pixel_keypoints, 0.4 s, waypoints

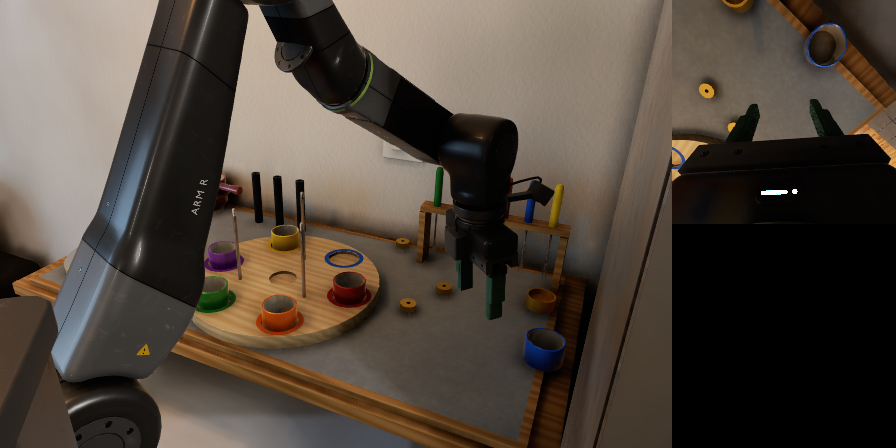R 205 102 763, 11 88 45, 29 41 -87, 68. Base. Camera 511, -1 -91 -42

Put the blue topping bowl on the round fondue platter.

R705537464694622465720679457 B500500500
